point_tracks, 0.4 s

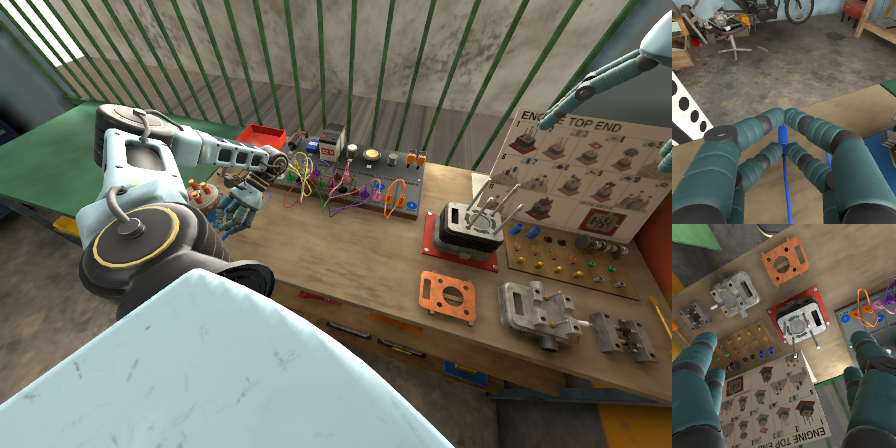R 355 -118 298, 0 59 81, -74 -55 40, 112, tips 19 -66 131, 19 66 131, -19 66 131, -19 -66 131. L -300 8 627, -56 83 -2, -77 -51 37, 0, tips 18 6 130, 19 -6 131, -19 -9 131, -19 9 131. Base. Head 43 54. Camera 1398, 0 -59 -81
0: (738.3, 8.0, 0.202)
1: (674.8, 153.7, 0.272)
2: (551.2, 114.2, 0.325)
3: (0.019, -0.066, 0.131)
4: (0.019, 0.066, 0.131)
5: (-0.019, 0.066, 0.131)
6: (-0.019, -0.066, 0.131)
10: (250.4, 189.7, 0.630)
11: (223.2, 224.0, 0.631)
12: (227.6, 227.8, 0.624)
13: (0.018, 0.006, 0.130)
14: (0.019, -0.006, 0.131)
15: (-0.019, -0.009, 0.131)
16: (-0.019, 0.009, 0.131)
base: (0.000, 0.000, 0.000)
head: (0.744, 0.938)

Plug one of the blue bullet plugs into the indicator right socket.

0: (738.4, 8.8, 0.202)
1: (675.0, 154.2, 0.272)
2: (551.4, 114.7, 0.325)
10: (282.6, 185.9, 0.575)
11: (257.4, 224.7, 0.592)
12: (262.5, 228.8, 0.584)
13: (0.018, 0.002, 0.128)
14: (0.019, 0.001, 0.128)
15: (-0.019, -0.001, 0.128)
16: (-0.019, 0.001, 0.128)
